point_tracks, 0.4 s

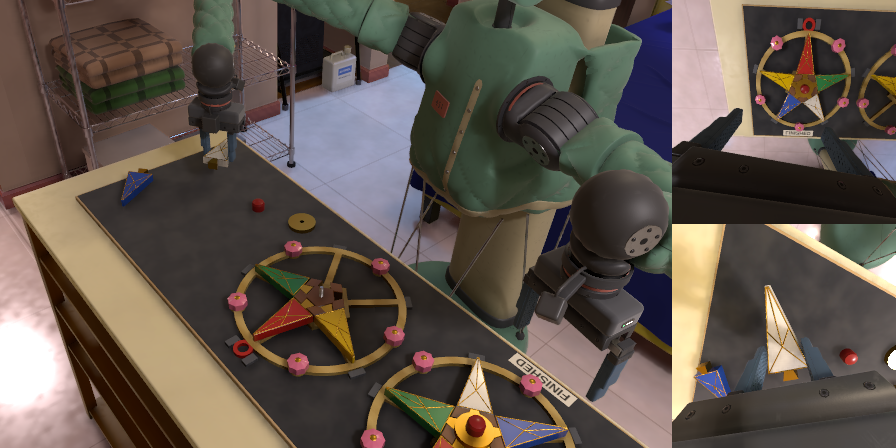R -259 -157 1378, -6 77 63, 98 18 -13, 47. L 265 153 738, -6 78 63, -49 -57 66, 110. Camera 842, 6 -78 -63
0: (215.1, 103.8, 1.302)
1: (204.3, 149.8, 1.382)
2: (232.8, 154.7, 1.373)
10: (588.9, 278.4, 0.663)
11: (519.7, 314.9, 0.781)
12: (599.9, 392.0, 0.695)

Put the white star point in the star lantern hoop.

0: (240.8, 123.6, 1.241)
1: (229.2, 170.8, 1.320)
2: (257.0, 175.6, 1.312)
10: (588.3, 278.6, 0.663)
11: (519.2, 315.0, 0.781)
12: (599.1, 392.2, 0.695)
